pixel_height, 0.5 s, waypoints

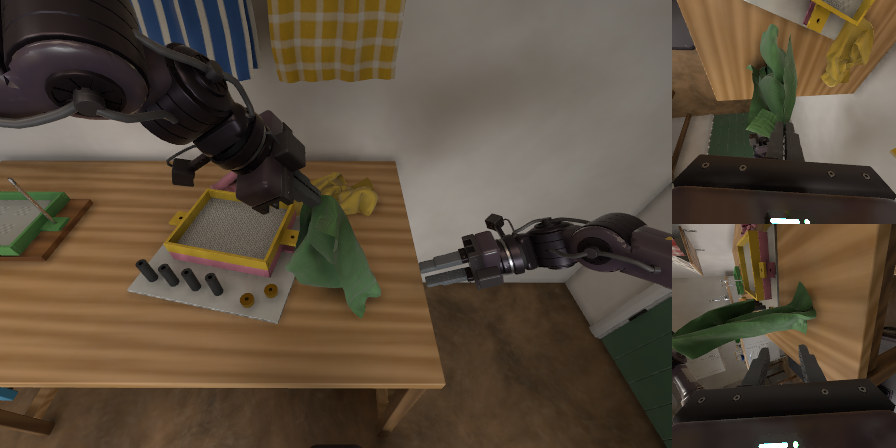R 177 475 311, -90 43 1, 43 90 -2, 40. L -36 288 322, 49 82 28, -8 -28 96, 2. Base. Head 0 47. Camera 597, 0 73 68, 100 0 0

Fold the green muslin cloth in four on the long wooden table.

R421276118479513481500 L307193306500500500498 B500500500 E501502
